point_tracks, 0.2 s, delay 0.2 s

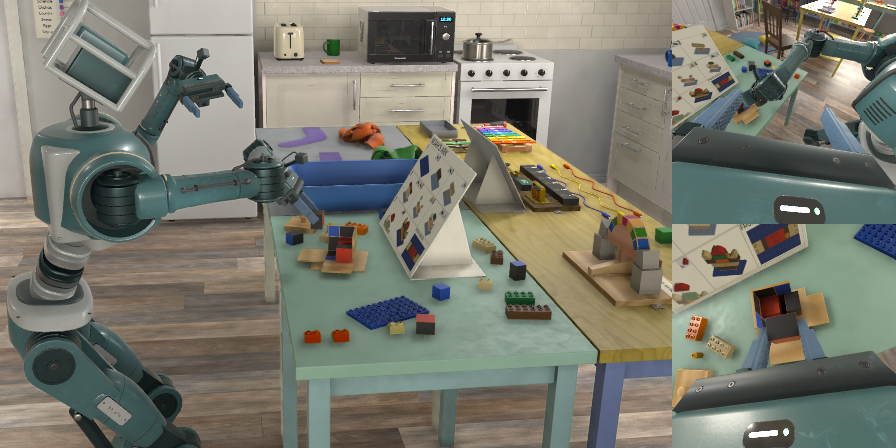R -54 -22 2126, 66 72 18, -10 33 -94, 38. L -301 -297 2155, 53 59 -60, -84 26 -48, 110. Base. Camera 797, 1 -95 -32
0: (281.2, 179.5, 2.105)
1: (314.9, 210.8, 2.154)
2: (311.9, 218.2, 2.099)
10: (196.8, 83.3, 2.227)
11: (193.9, 111.5, 2.124)
12: (239.9, 101.7, 2.187)
base: (0.000, 0.000, 0.000)

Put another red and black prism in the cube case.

0: (277.9, 179.3, 2.113)
1: (311.5, 210.8, 2.159)
2: (308.6, 217.5, 2.110)
10: (196.8, 83.3, 2.227)
11: (194.0, 111.5, 2.123)
12: (240.0, 101.7, 2.186)
